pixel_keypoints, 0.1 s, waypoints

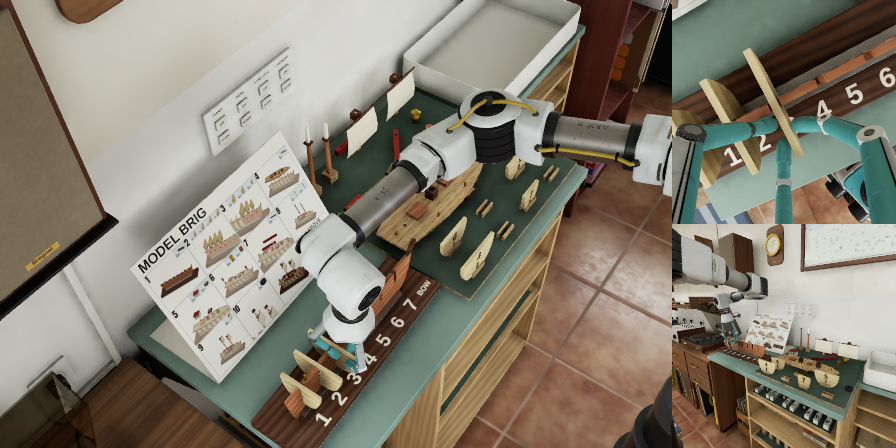R 16 238 1353, -3 52 85, 100 7 0, 16, tips 0 -14 200, 12 8 200, -12 7 200. Base. Camera 2112, -6 -64 -76

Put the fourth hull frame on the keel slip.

R511646493500687493517687493t500500500i501501499m500500500 B500501500
